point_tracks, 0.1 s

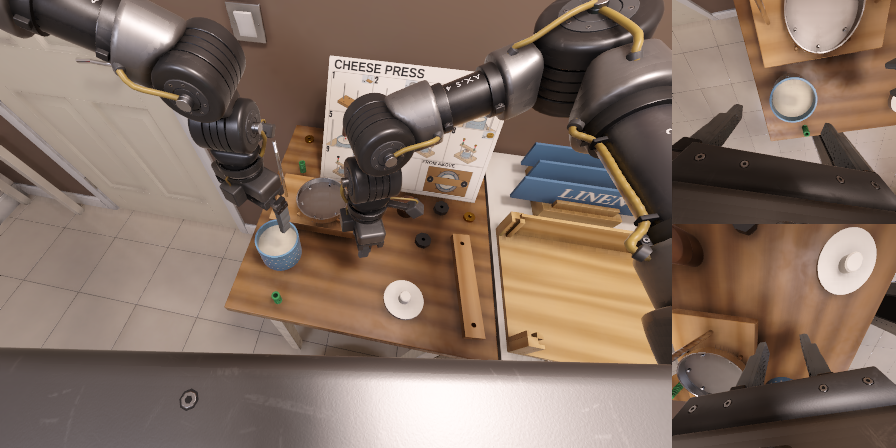R 53 37 623, -1 52 85, 17 84 -51, 44. L -147 -25 572, 0 53 85, 83 47 -29, 110. Base. Camera 641, 0 -52 -85
0: (365.2, 208.7, 0.520)
1: (356.7, 227.6, 0.639)
2: (363.0, 253.9, 0.606)
10: (243.2, 168.1, 0.470)
11: (285.6, 226.1, 0.553)
12: (235.0, 195.4, 0.591)
base: (0.000, 0.000, 0.000)

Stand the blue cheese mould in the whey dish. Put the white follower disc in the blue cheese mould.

0: (391.7, 232.6, 0.498)
1: (378.3, 247.6, 0.617)
2: (386.1, 276.0, 0.585)
10: (256.1, 185.4, 0.495)
11: (292.6, 240.5, 0.576)
12: (248.1, 205.6, 0.619)
